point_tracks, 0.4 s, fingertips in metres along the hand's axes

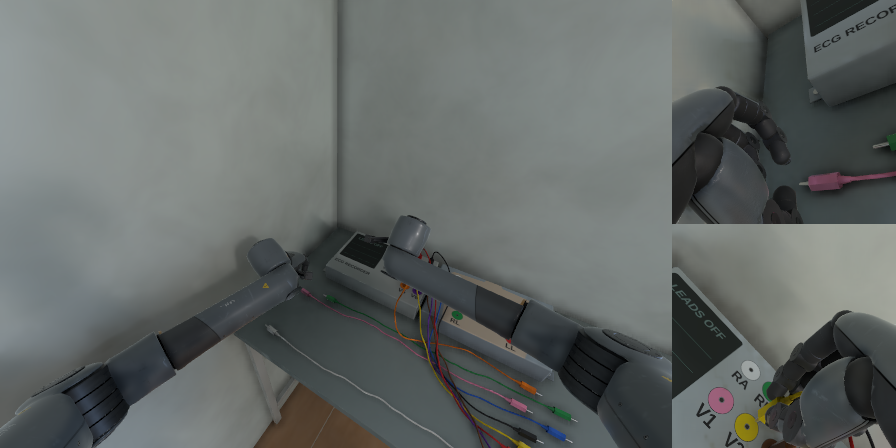R 190 87 796, 9 72 69, 32 -68 66, 1, tips 17 39 122, 24 58 125, 6 55 124, -13 42 57. L -109 168 799, 1 79 61, -20 60 -78, 8, tips 17 -29 107, 25 -64 109, 6 -44 75, -13 -40 67. Base. Camera 668, 0 -80 -61
0: (405.1, 223.5, 0.713)
1: (400.8, 256.2, 0.789)
2: (402.0, 250.7, 0.803)
3 thumb: (0.017, 0.039, 0.122)
4 index: (0.024, 0.058, 0.125)
5 middle: (0.006, 0.055, 0.124)
6 ring: (-0.013, 0.042, 0.057)
10: (293.0, 250.7, 0.726)
11: (295.7, 285.1, 0.788)
12: (298.6, 277.8, 0.810)
13 thumb: (0.017, -0.029, 0.107)
14 index: (0.025, -0.064, 0.109)
15 middle: (0.006, -0.044, 0.075)
16 ring: (-0.013, -0.040, 0.067)
base: (0.000, 0.000, 0.000)

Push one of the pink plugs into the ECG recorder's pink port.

0: (404.5, 228.1, 0.722)
1: (400.3, 259.8, 0.799)
2: (401.5, 254.6, 0.812)
3 thumb: (0.021, 0.069, 0.107)
4 index: (0.024, 0.040, 0.117)
5 middle: (0.006, 0.039, 0.116)
6 ring: (-0.013, 0.041, 0.058)
10: (298.0, 259.4, 0.751)
11: (299.8, 291.9, 0.814)
12: (303.2, 284.7, 0.835)
13 thumb: (0.017, -0.029, 0.108)
14 index: (0.025, -0.063, 0.109)
